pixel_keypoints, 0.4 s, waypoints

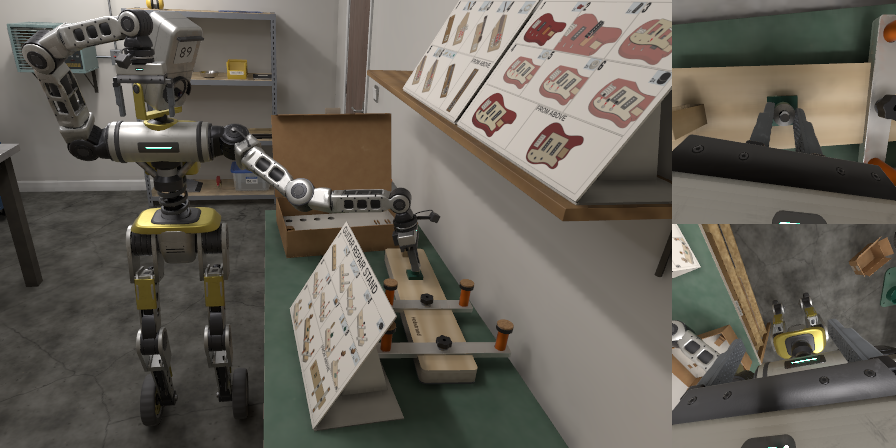R -483 -288 1220, -4 91 42, -99 2 -13, 110. L 237 120 1419, 27 90 35, -21 41 -89, 26. Base. Camera 783, 4 -91 -42

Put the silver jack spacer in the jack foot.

R305258500 L569505500578565497578552503 B500500500
